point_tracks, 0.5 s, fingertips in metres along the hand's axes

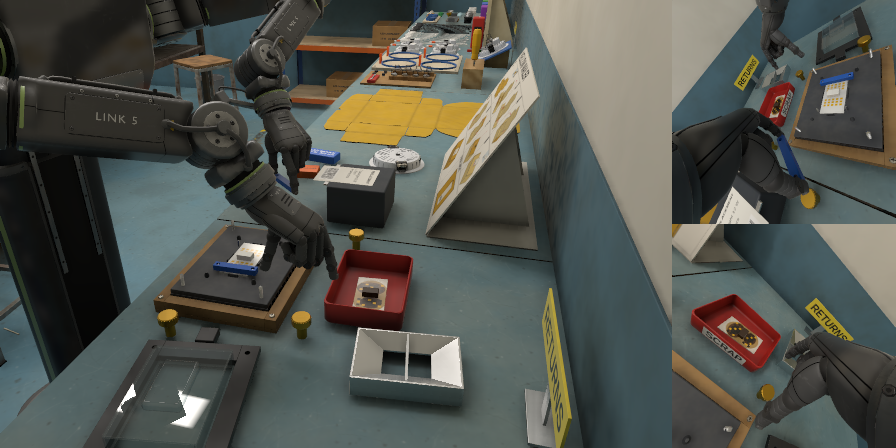R -48 57 691, -1 88 48, 98 11 -19, 56, tips 13 -7 104, 13 85 105, 6 37 62, -8 34 55, -18 33 50. L -89 -75 915, 0 88 48, -54 -40 74, 43, tips 13 -1 104, 12 -76 106, 6 -38 53, -8 -36 47, -18 -35 43. Base. Camera 473, -1 -88 -47
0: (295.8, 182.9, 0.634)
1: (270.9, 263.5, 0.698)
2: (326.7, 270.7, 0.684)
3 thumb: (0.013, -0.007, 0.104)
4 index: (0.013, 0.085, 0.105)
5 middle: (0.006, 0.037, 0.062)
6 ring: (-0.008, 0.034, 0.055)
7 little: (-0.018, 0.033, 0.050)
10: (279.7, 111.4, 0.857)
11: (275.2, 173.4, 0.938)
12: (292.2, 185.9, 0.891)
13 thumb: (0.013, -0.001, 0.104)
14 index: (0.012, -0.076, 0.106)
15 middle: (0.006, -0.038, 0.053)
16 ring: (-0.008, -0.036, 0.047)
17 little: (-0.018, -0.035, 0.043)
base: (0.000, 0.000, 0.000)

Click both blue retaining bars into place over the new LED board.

0: (378.8, 221.9, 0.569)
1: (343.9, 308.5, 0.631)
2: (407.7, 314.9, 0.619)
3 thumb: (0.013, -0.008, 0.104)
4 index: (0.013, 0.086, 0.105)
6 ring: (-0.008, 0.033, 0.055)
7 little: (-0.018, 0.033, 0.049)
10: (258.0, 134.3, 0.807)
11: (252.2, 201.4, 0.876)
12: (274.6, 208.6, 0.852)
13 thumb: (0.013, -0.018, 0.105)
14 index: (0.013, -0.060, 0.105)
15 middle: (0.006, -0.037, 0.053)
16 ring: (-0.008, -0.036, 0.046)
17 little: (-0.018, -0.034, 0.044)
